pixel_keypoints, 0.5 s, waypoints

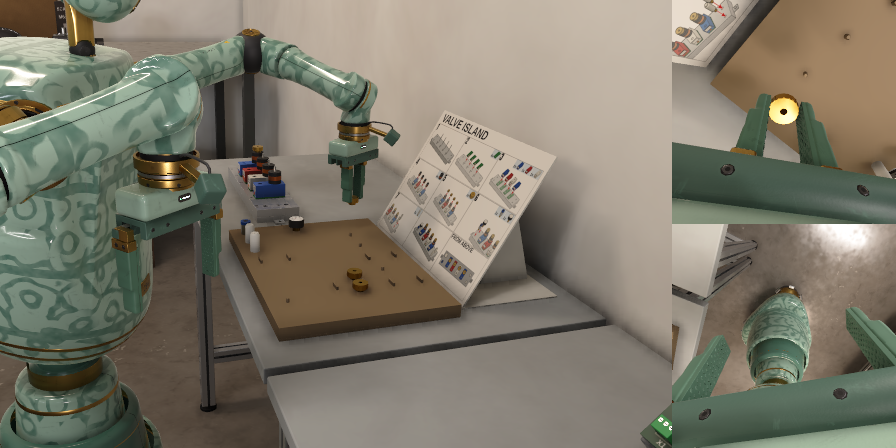R -186 66 798, -3 94 34, -55 27 -79, 110. L 35 -62 1461, -2 94 34, -64 25 -73, 26. Base. Camera 520, 3 -94 -34

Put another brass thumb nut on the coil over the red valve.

R332433502377557501294613501 L482332567482413570479410559 B500500500
